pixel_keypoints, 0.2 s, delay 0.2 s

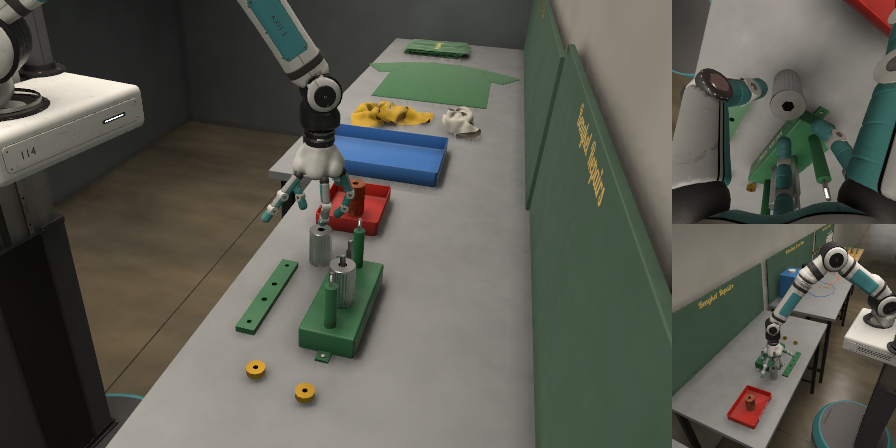R -37 -29 1155, -4 86 50, 78 34 -53, 63, tips 0 -39 146, 112 -36 129, 23 32 147, -23 32 147, -113 -37 129. Base. Camera 676, 3 -87 -50

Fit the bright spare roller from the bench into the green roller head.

R486401494472468501498495487i500500500m500501500r500501500l499500499
